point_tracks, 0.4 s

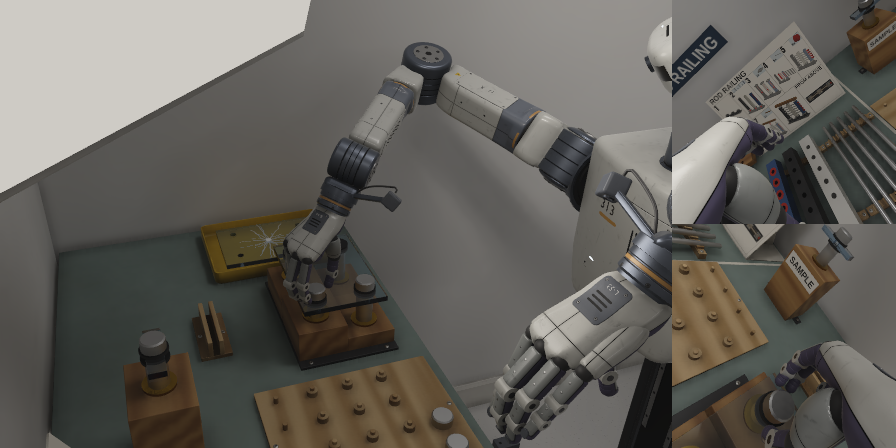R -34 110 1153, 0 86 50, -70 36 -62, 43, tips 15 18 124, 23 75 125, 6 76 125, -10 40 66, -21 39 60. L 207 164 638, -1 87 50, 96 -14 26, 96, tips 15 12 123, 21 -106 124, 4 -106 125, -13 -107 122, -28 -104 102. Base. Camera 1596, 0 -87 -50
0: (314.6, 227.1, 1.093)
1: (328.3, 280.0, 1.173)
2: (301.9, 295.5, 1.134)
3: (0.015, 0.018, 0.124)
4: (0.023, 0.075, 0.125)
5: (0.006, 0.076, 0.125)
6: (-0.010, 0.040, 0.066)
7: (-0.021, 0.039, 0.060)
10: (578.3, 293.3, 0.577)
11: (607.1, 384.3, 0.653)
12: (499.7, 410.2, 0.623)
13: (0.015, 0.012, 0.123)
14: (0.021, -0.106, 0.124)
15: (0.004, -0.106, 0.125)
16: (-0.013, -0.107, 0.122)
17: (-0.028, -0.104, 0.102)
base: (0.000, 0.000, 0.000)

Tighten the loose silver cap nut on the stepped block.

0: (314.1, 226.5, 1.093)
1: (317.3, 276.6, 1.181)
2: (312.2, 298.1, 1.127)
10: (578.3, 293.6, 0.577)
11: (607.1, 384.5, 0.652)
12: (499.7, 410.4, 0.623)
